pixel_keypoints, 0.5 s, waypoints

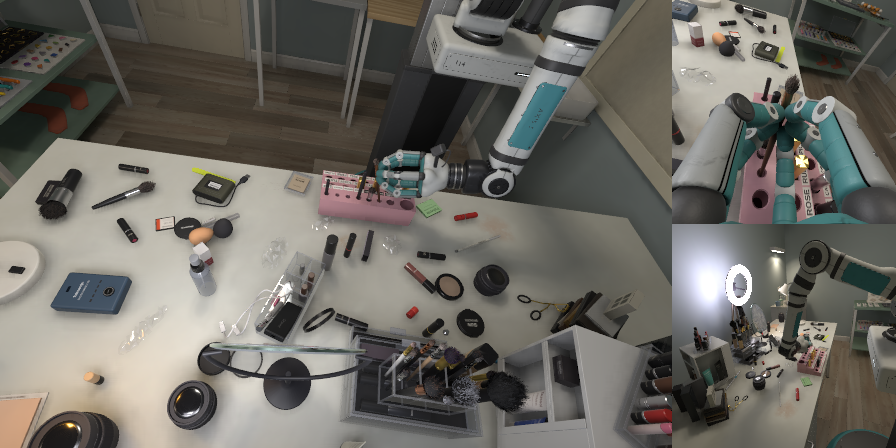R 110 -122 740, -97 -8 21, 22 -23 95, 7, tips 0 -13 144, 13 -3 145, 5 7 143, -6 12 144, -12 -5 145. Base. Camera 661, 14 -59 -80

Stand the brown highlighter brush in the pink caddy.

R602435516551432520552431510t500503499i493501497m499498499r502494497l506503496 B501500500
